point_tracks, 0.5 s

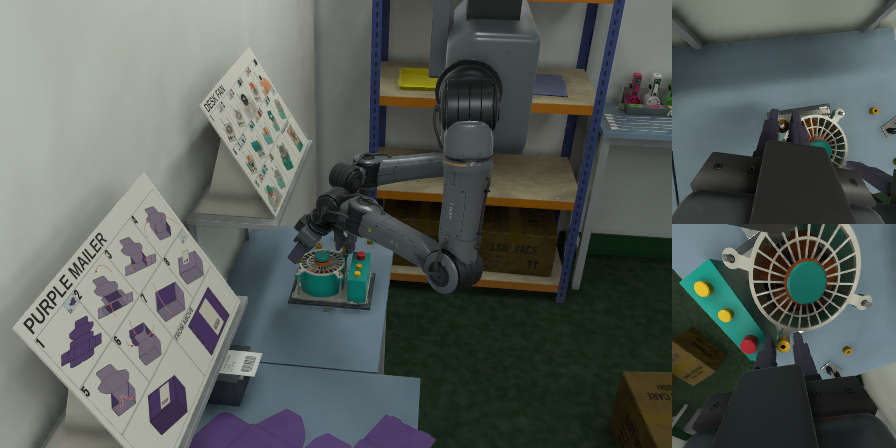R 26 61 1912, 0 86 51, -90 -22 38, 27. L -102 80 1813, -47 61 63, 44 -46 77, 18. Base. Camera 1134, 0 -86 -51
0: (344.6, 207.1, 1.850)
1: (352.2, 247.4, 1.903)
2: (336.8, 243.4, 1.920)
10: (316.7, 225.6, 1.737)
11: (299.0, 250.4, 1.828)
12: (292.0, 257.5, 1.799)
base: (0.000, 0.000, 0.000)

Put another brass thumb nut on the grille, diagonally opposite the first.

0: (344.8, 207.2, 1.850)
1: (352.4, 247.6, 1.902)
2: (337.0, 243.6, 1.920)
10: (316.9, 230.2, 1.745)
11: (298.8, 255.2, 1.833)
12: (292.9, 261.2, 1.809)
